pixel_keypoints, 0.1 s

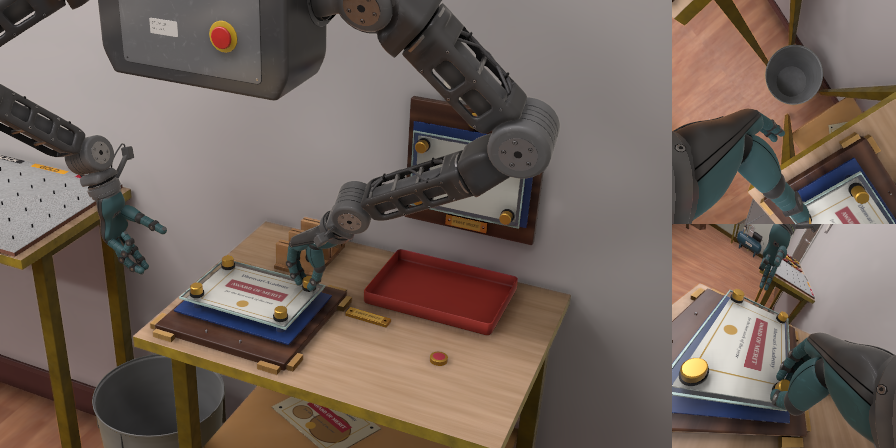R -55 112 1801, -2 88 47, -71 -34 62, 16, tips 20 33 123, 23 63 124, 6 65 124, -10 40 64. L -374 49 1864, 78 62 -8, 47 -66 -59, 96, tips 15 12 123, 24 -106 124, 6 -106 125, -10 -41 66. Base. Camera 1025, 1 -88 -47

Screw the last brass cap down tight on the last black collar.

R471502501480590498463575504t492489502i501506502m500504501r500500502 L271480500t500500500i500500501m500500500r500500500
